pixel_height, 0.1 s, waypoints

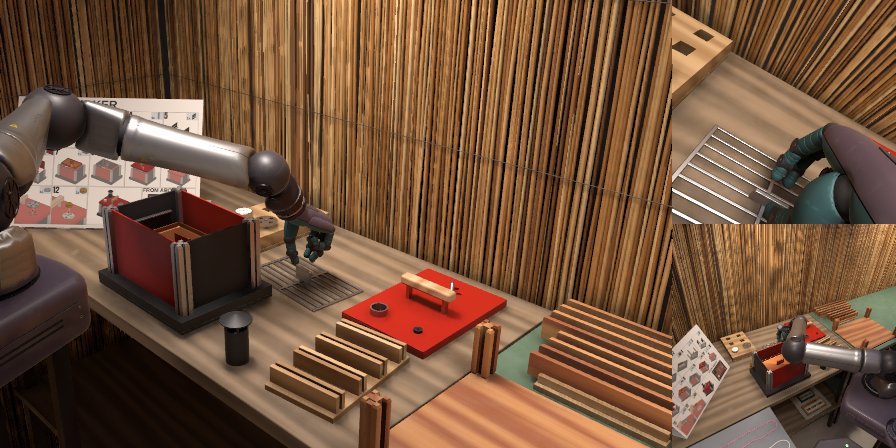R -51 599 1265, -10 99 11, 76 0 65, 20, tips 15 29 124, 23 64 125, 7 65 125, -10 40 66, -22 39 59. Base. Camera 654, 1 39 92, 100 -2 0

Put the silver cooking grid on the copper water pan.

R303266032500499500501t500500500i500501500m500500500r500500500l500500500 B500500500
